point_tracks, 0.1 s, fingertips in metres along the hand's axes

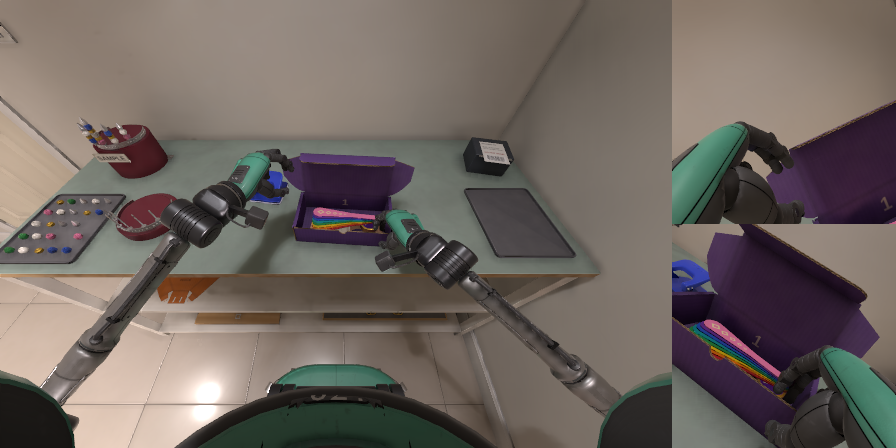R 114 28 569, -22 31 92, -12 -95 29, 27, tips 15 26 124, 24 69 126, 6 66 125, -10 41 59, -22 40 54. L -115 -102 509, 40 1 91, -10 99 4, 35, tips 15 -22 125, 23 -71 126, 6 -74 126, -10 -40 66, -22 -39 60. Base. Head 0 46. Camera 1303, 0 -61 -79
0: (403.8, 218.5, 0.458)
1: (381.6, 243.1, 0.562)
2: (378.3, 225.4, 0.576)
3 thumb: (0.015, 0.026, 0.124)
4 index: (0.024, 0.069, 0.126)
5 middle: (0.006, 0.066, 0.125)
6 ring: (-0.010, 0.041, 0.059)
7 little: (-0.022, 0.040, 0.054)
10: (243.3, 165.4, 0.399)
11: (283.3, 190.4, 0.510)
12: (285.5, 165.9, 0.508)
13 thumb: (0.015, -0.022, 0.125)
14 index: (0.023, -0.071, 0.126)
15 middle: (0.006, -0.074, 0.126)
16 ring: (-0.010, -0.040, 0.066)
17 little: (-0.022, -0.039, 0.060)
base: (0.000, 0.000, 0.000)
head: (0.001, 0.802)

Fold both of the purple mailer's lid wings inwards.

0: (405.7, 214.8, 0.449)
1: (383.1, 242.0, 0.552)
2: (379.1, 221.1, 0.568)
3 thumb: (0.015, 0.022, 0.124)
4 index: (0.024, 0.072, 0.125)
5 middle: (0.007, 0.071, 0.126)
6 ring: (-0.010, 0.041, 0.062)
7 little: (-0.021, 0.039, 0.058)
10: (222.4, 155.3, 0.408)
11: (270.0, 185.3, 0.511)
12: (270.1, 162.1, 0.517)
15 middle: (0.006, -0.072, 0.126)
16 ring: (-0.010, -0.040, 0.065)
17 little: (-0.021, -0.039, 0.060)
head: (0.001, 0.801)
